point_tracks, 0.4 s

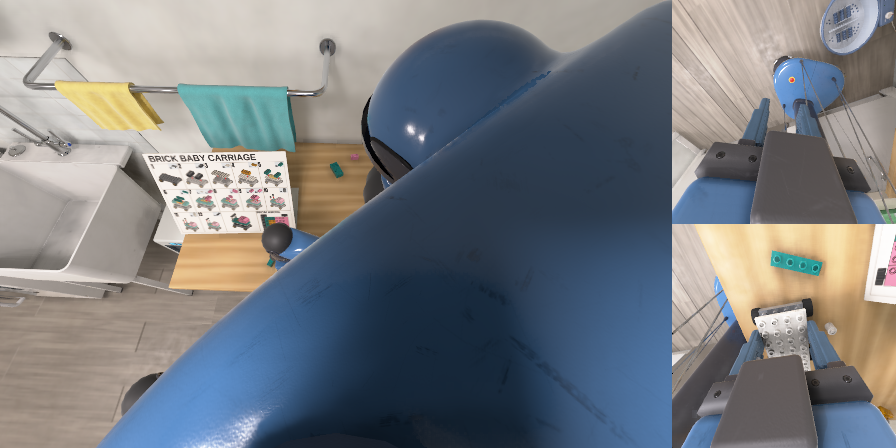R -141 126 779, -1 41 91, 3 -91 41, 63. L -328 398 627, 0 41 91, 60 -73 33, 40. Base. Head -53 66. Camera 826, 0 -41 -91
0: (284.8, 250.8, 0.670)
1: (290.2, 274.8, 0.763)
2: (292.8, 249.7, 0.796)
10: (182.5, 385.3, 0.518)
11: (217.9, 365.1, 0.637)
12: (200.0, 386.9, 0.618)
base: (0.000, 0.000, 0.000)
head: (-0.930, 1.150)

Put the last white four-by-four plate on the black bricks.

0: (285.3, 250.9, 0.671)
1: (290.8, 277.1, 0.761)
2: (293.8, 247.8, 0.800)
10: (182.2, 384.6, 0.518)
11: (217.6, 364.5, 0.638)
12: (199.8, 386.3, 0.618)
